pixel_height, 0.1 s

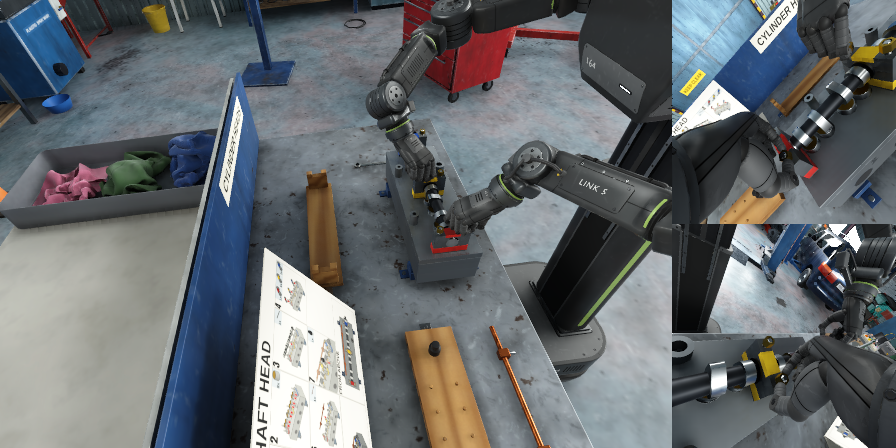R 148 593 687, 0 100 0, 67 0 -74, 4, tips 14 27 91, 15 52 92, 6 36 62, -8 33 55, -18 33 50. L 217 592 515, 1 100 0, 100 -1 -6, 5, tips 14 -27 91, 15 -52 92, 5 -36 62, -8 -34 55, -18 -33 50. Base. Camera 773, -6 73 68, 100 9 0

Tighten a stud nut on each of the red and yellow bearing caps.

R418177181499486499496t501509494i502488493m500500499r500500499l500500499 L463228182500486502495t500496497i501507496m500500500r500500500l500500500 B500500500
